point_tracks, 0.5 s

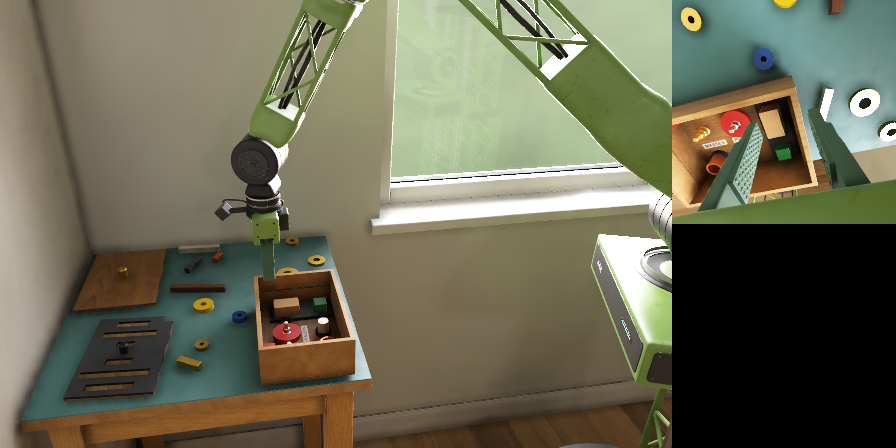R -136 92 1103, 0 89 45, -17 -45 88, 52. Base. Camera 681, 0 -89 -45
0: (263.6, 215.0, 1.048)
1: (268.3, 278.3, 1.071)
2: (266.3, 259.7, 1.134)
base: (0.000, 0.000, 0.000)

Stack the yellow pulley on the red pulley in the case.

0: (204.9, 226.4, 1.072)
1: (210.6, 288.1, 1.095)
2: (211.7, 269.3, 1.158)
